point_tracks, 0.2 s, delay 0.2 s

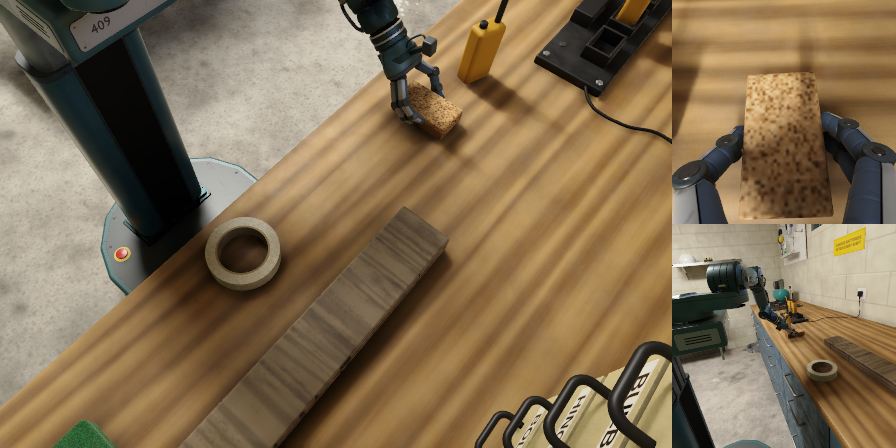R 161 -210 897, 53 75 40, -66 66 -37, 57, tips 0 -36 122, 10 35 123, -10 35 123. Camera 1595, 2 -47 -88
0: (393.3, 45.0, 0.849)
1: (438.2, 93.1, 0.911)
2: (412.7, 117.7, 0.882)
3: (0.000, -0.036, 0.122)
4: (0.010, 0.035, 0.123)
5: (-0.010, 0.035, 0.123)

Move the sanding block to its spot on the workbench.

0: (396.3, 26.0, 0.814)
1: (440.4, 79.7, 0.873)
2: (419.0, 100.0, 0.850)
3: (0.000, -0.026, 0.121)
4: (0.010, 0.026, 0.122)
5: (-0.010, 0.026, 0.122)
